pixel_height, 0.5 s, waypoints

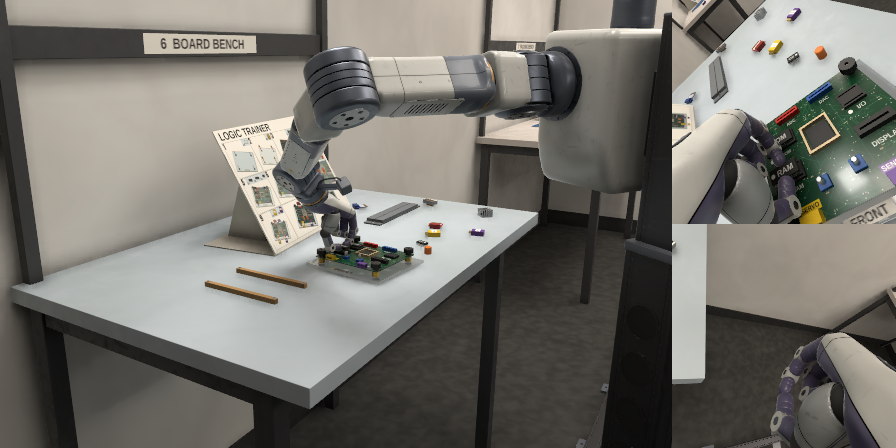R 637 270 1664, 0 100 0, -40 0 92, 0, tips 18 40 104, 20 51 107, 7 44 66, -10 42 59, -21 40 53. L 9 408 1258, 5 100 2, -62 5 -78, 4, tips 18 -33 106, 18 -59 108, 7 -45 63, -10 -43 56, -22 -41 51. Base. Camera 433, 0 27 96, 100 0 0

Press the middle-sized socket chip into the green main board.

R573153164t500499501i499501501m500500497r500501498l500501498 L340252019500500500496t500496497i501505497r500500500l500500500
